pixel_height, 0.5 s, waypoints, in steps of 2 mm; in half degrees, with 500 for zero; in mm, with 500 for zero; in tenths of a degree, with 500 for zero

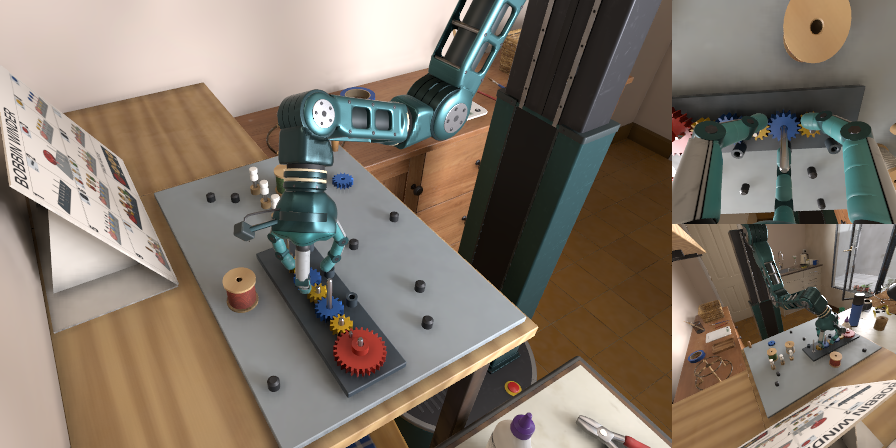R -37 560 526, 0 100 1, 5 -1 100, 46, tips 0 -31 152, 28 16 151, -27 16 152. Base. Camera 1537, 1 66 75, 100 -1 0

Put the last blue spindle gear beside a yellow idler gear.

R305247513500500500503t500498501i502500501m499501500 B500500500
